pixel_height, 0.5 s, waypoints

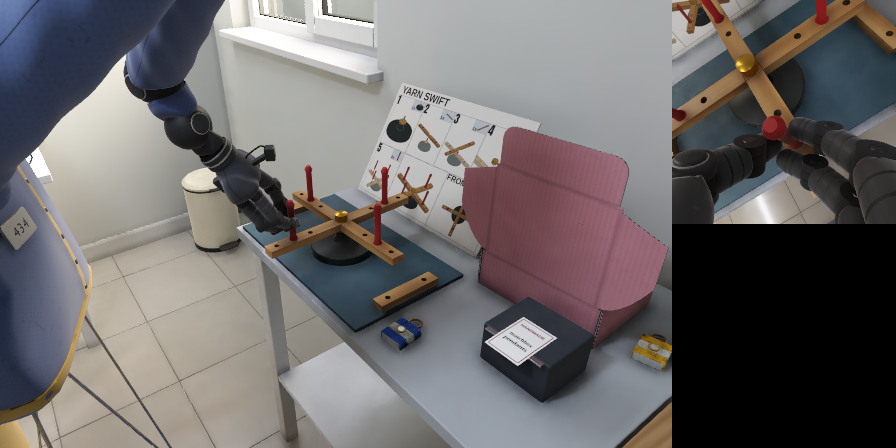R -122 488 867, 51 83 24, 2 27 -96, 0, tips 0 -13 176, 15 13 178, -15 4 175. Base. Camera 617, -2 50 86, 100 4 0

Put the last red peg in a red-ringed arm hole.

R284217128500502500500t500505498i500487494m500500500 B500500500
